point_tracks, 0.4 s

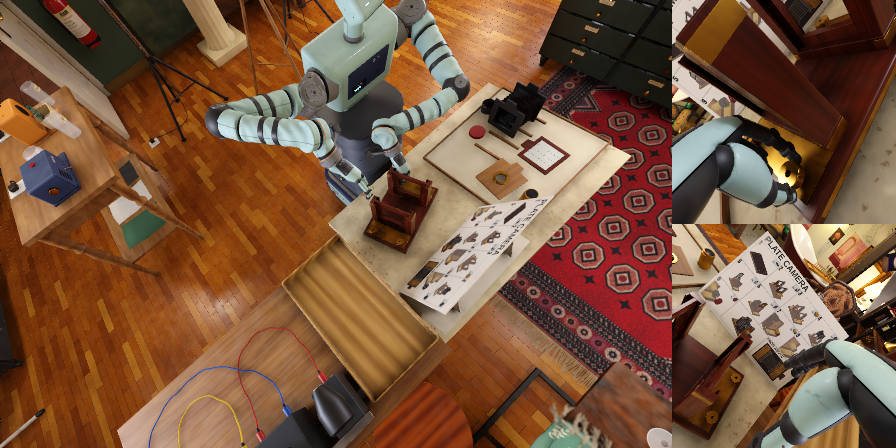R 57 -109 870, 20 40 89, 75 52 -40, 81, tips 13 -10 103, 18 89 104, 3 90 105. L 247 -173 1137, 20 39 90, -62 -66 43, 3, tips 2 -29 104, 24 -53 105, 6 -37 59. Base. Camera 1037, -20 -40 -89
0: (348.2, 161.0, 0.762)
1: (341.6, 177.2, 0.890)
2: (368.6, 193.6, 0.849)
3: (0.013, -0.010, 0.103)
4: (0.018, 0.089, 0.104)
5: (0.003, 0.090, 0.105)
10: (400.1, 158.8, 1.029)
11: (398.1, 175.6, 1.142)
12: (402.5, 179.2, 1.132)
13: (0.002, -0.029, 0.104)
14: (0.024, -0.053, 0.105)
15: (0.006, -0.037, 0.059)
base: (0.000, 0.000, 0.000)

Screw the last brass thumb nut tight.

0: (348.3, 161.0, 0.762)
1: (341.7, 177.3, 0.890)
2: (368.7, 193.7, 0.849)
10: (400.1, 159.0, 1.030)
11: (397.6, 175.2, 1.144)
12: (403.2, 179.8, 1.131)
13: (0.001, -0.024, 0.104)
14: (0.024, -0.059, 0.106)
